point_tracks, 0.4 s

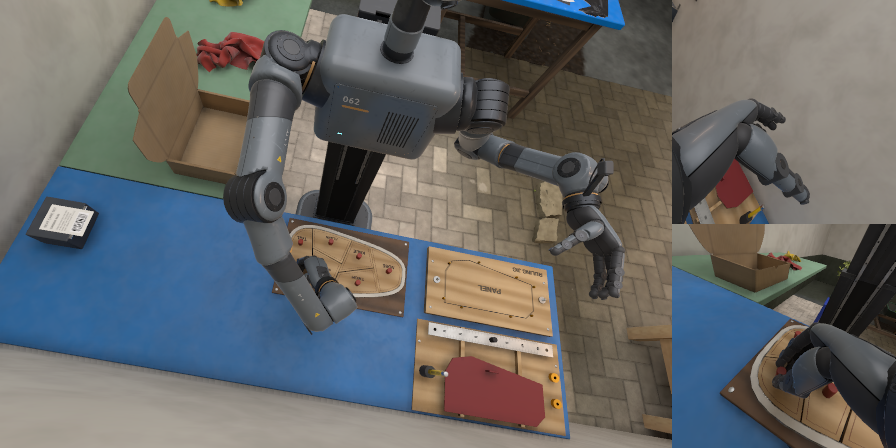R -112 151 959, -54 31 78, -1 -93 36, 10, tips 17 34 124, 25 62 125, 6 59 125, -13 41 61. L 470 88 609, -66 70 -26, -75 -65 14, 96, tips 17 13 122, 29 -106 123, 6 -107 125, -18 -107 121. Base. Camera 992, 13 -37 -92
0: (317.8, 265.1, 0.865)
1: (297.6, 278.3, 0.954)
2: (297.9, 268.3, 0.964)
3: (0.017, 0.034, 0.124)
4: (0.025, 0.062, 0.125)
5: (0.006, 0.059, 0.125)
6: (-0.013, 0.041, 0.061)
10: (609.5, 224.9, 0.640)
11: (556.2, 249.2, 0.617)
12: (608.1, 290.1, 0.601)
13: (0.017, 0.013, 0.122)
14: (0.029, -0.106, 0.123)
15: (0.006, -0.107, 0.125)
16: (-0.018, -0.107, 0.121)
base: (0.000, 0.000, 0.000)

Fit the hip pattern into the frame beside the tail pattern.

0: (318.2, 264.4, 0.858)
1: (297.7, 279.0, 0.945)
2: (298.1, 266.4, 0.958)
3: (0.017, 0.029, 0.124)
4: (0.025, 0.067, 0.125)
5: (0.006, 0.065, 0.125)
